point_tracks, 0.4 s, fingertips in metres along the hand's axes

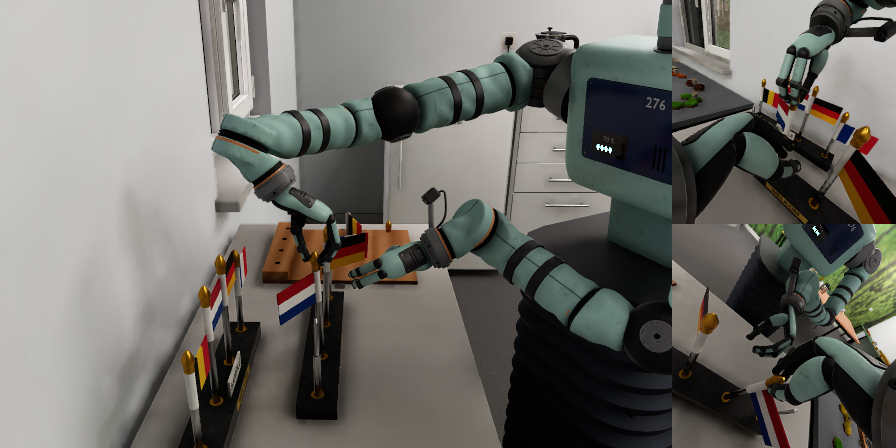R -33 48 885, 1 92 39, 98 7 -19, 11, tips 13 27 105, 20 50 105, 5 52 105. L 39 80 942, -67 31 67, 59 -32 74, 13, tips 13 -27 104, 18 -52 105, 4 -52 105. Base. Camera 589, -1 -92 -38
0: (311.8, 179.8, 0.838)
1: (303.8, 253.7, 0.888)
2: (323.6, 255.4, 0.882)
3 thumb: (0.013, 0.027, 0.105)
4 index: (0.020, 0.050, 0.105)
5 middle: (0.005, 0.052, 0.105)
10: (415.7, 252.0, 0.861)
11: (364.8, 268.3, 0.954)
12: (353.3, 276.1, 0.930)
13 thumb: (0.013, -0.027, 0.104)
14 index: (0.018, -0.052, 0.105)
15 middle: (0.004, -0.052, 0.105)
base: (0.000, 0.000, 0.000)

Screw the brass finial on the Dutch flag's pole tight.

0: (312.8, 181.4, 0.839)
1: (309.0, 254.7, 0.890)
2: (320.7, 257.0, 0.882)
3 thumb: (0.014, 0.044, 0.098)
4 index: (0.018, 0.043, 0.103)
5 middle: (0.005, 0.045, 0.102)
10: (415.7, 252.0, 0.861)
11: (364.9, 268.3, 0.954)
12: (353.2, 276.2, 0.929)
13 thumb: (0.013, -0.027, 0.105)
